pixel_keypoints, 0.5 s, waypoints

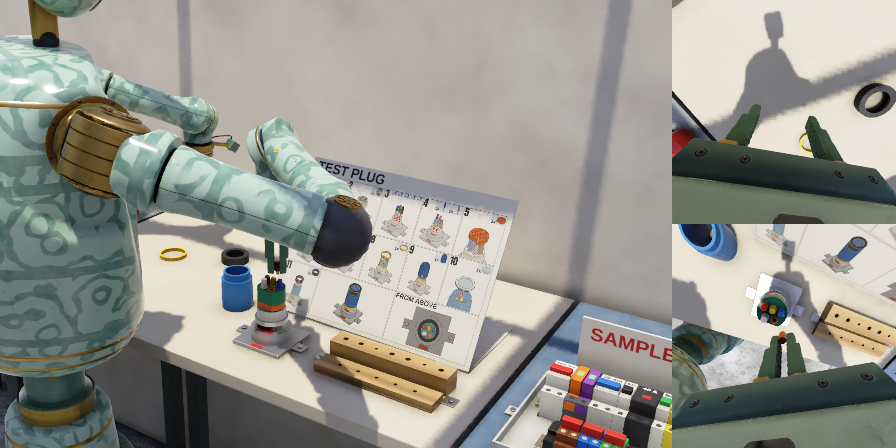R -99 69 1414, -1 93 38, 100 0 1, 9. L -307 -39 1909, -3 93 37, 36 36 -86, 64. Base. Camera 748, 2 -93 -37

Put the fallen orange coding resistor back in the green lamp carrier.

R435478511429576510443576510 L363397500 B500500500
